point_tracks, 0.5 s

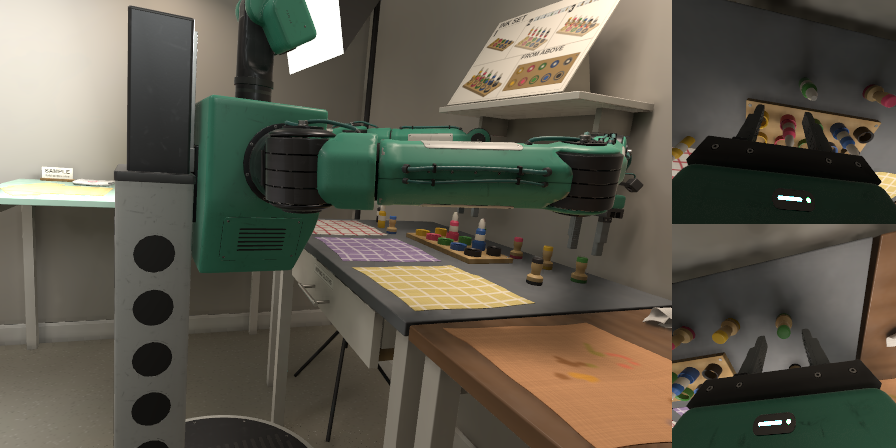R 548 50 944, -9 98 17, 32 19 -93, 52. L 395 -38 1287, -9 98 16, 34 18 -92, 57. Base. Camera 1040, 8 -98 -17
0: (594.2, 191.5, 0.924)
1: (570.0, 241.9, 0.978)
2: (598.3, 249.7, 0.911)
10: (472.1, 170.1, 1.268)
11: (474.8, 212.2, 1.252)
12: (458.7, 208.3, 1.323)
base: (0.000, 0.000, 0.000)

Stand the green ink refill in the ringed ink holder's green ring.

0: (594.2, 191.5, 0.924)
1: (570.1, 241.9, 0.977)
2: (598.3, 249.6, 0.911)
10: (487.9, 182.5, 1.240)
11: (490.4, 225.7, 1.225)
12: (473.5, 220.7, 1.296)
